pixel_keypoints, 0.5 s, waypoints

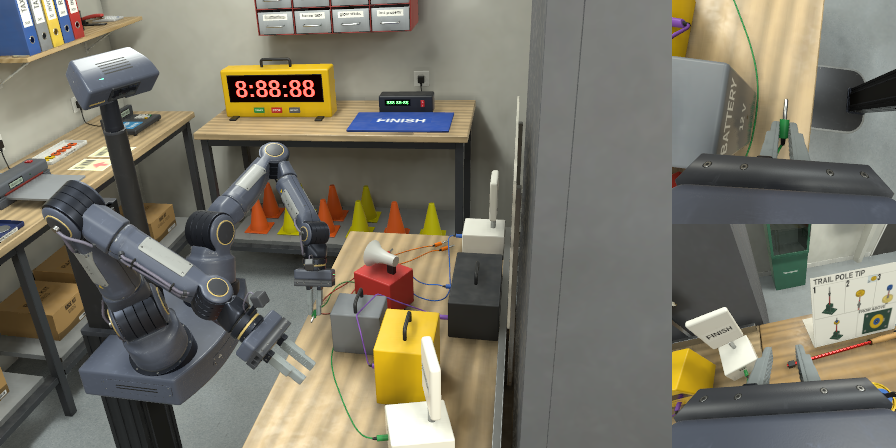R -62 278 1263, 79 61 -7, -41 44 -80, 32. L -61 250 1909, 0 100 5, -97 -1 23, 13. Base. Camera 1957, -8 -89 -45

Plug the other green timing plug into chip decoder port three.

R418658500 L485513503492574500498572504 B500500500
